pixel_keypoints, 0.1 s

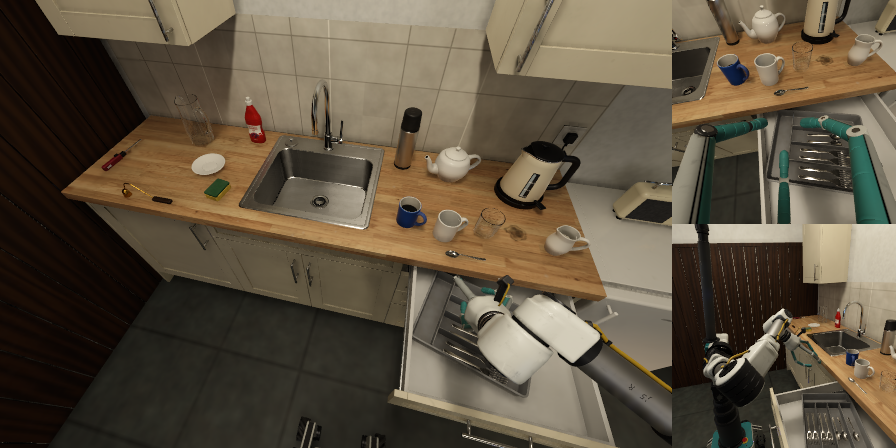R 342 175 727, 23 -7 97, 64 76 -9, 57, tips 0 -35 200, 30 17 200, -30 17 200. Base. Head 11 52. Camera 1767, -1 -62 -78

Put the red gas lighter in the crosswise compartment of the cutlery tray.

R642625502619580503642619501i500500500m500500500 B512529513
